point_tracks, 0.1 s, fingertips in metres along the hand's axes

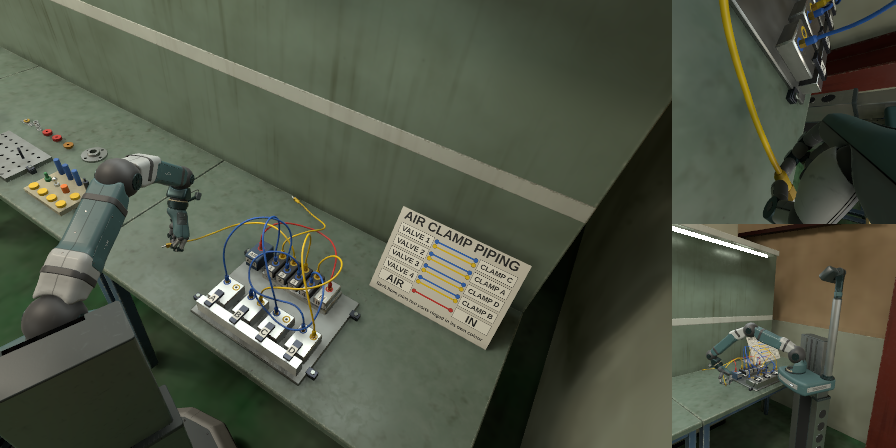R -549 76 1410, -56 69 46, 49 72 -49, 2, tips 18 34 107, 19 56 108, 7 45 63. Base. Camera 1156, 9 -71 -70
0: (185.0, 220.8, 1.355)
1: (169.7, 243.2, 1.415)
2: (171.6, 248.1, 1.404)
3 thumb: (0.018, 0.034, 0.107)
4 index: (0.019, 0.056, 0.108)
5 middle: (0.007, 0.045, 0.063)
base: (0.000, 0.000, 0.000)

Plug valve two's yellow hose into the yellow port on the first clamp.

0: (188.1, 220.4, 1.330)
1: (172.9, 240.1, 1.399)
2: (175.0, 245.0, 1.392)
3 thumb: (0.019, 0.047, 0.099)
4 index: (0.021, 0.043, 0.100)
